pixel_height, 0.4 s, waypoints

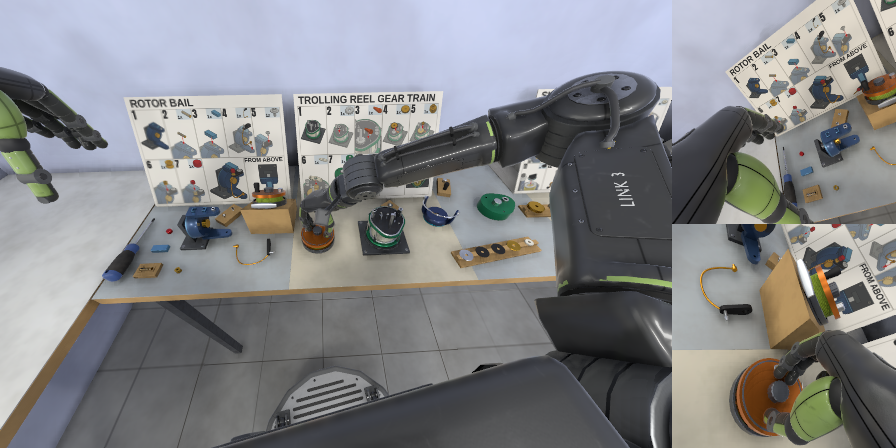R -45 445 369, 1 100 -1, -83 1 56, 33, tips 15 22 124, 23 70 126, 6 71 125, -10 40 66, -21 39 59. L -341 167 250, 0 100 0, 22 0 -98, 96, tips 15 12 123, 21 -106 124, 4 -106 125, -13 -107 122, -28 -104 102. Base. Camera 496, 0 75 66, 100 0 0

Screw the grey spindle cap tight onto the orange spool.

R317227052500449502501t501500500i500500500m500499500r500500500l500500500 L071162328500500500500 B500500500
